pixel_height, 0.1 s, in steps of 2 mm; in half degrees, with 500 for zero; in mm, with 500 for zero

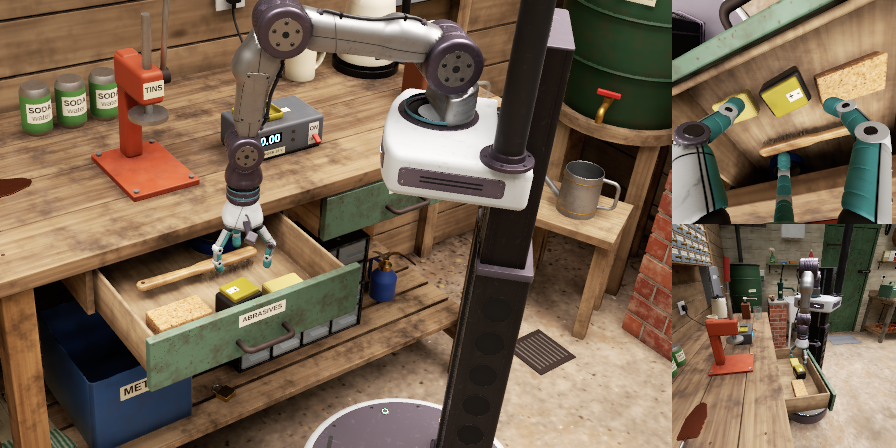R -96 1008 1453, 0 100 0, -96 0 27, 85, tips 0 -49 123, 43 25 123, -42 24 123. Camera 1865, 4 54 84, 100 -8 0

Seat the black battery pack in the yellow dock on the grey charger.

R240258426500500500502t500499500i501501500m500500500
